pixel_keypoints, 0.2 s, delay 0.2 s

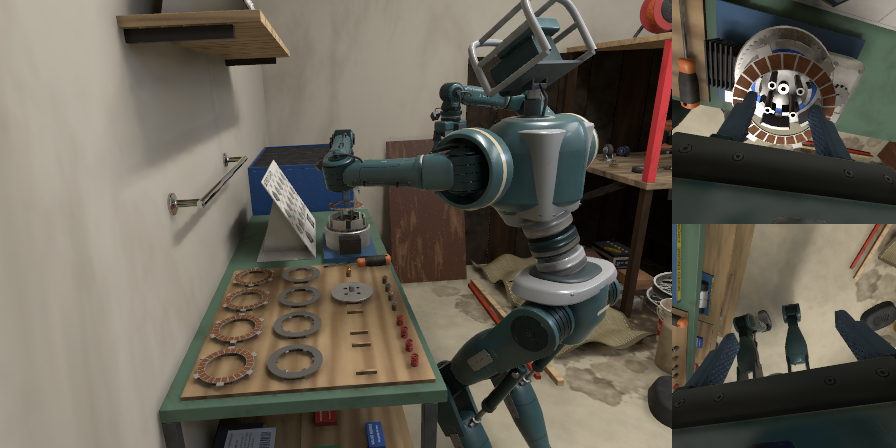R 380 -223 1456, 4 95 30, 79 -22 58, 110. L 34 -70 1441, 5 95 30, -5 -30 95, 59. Base. Camera 536, -5 -95 -30

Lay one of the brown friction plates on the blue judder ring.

R613345500 L509429506508476509511487503 B500500500
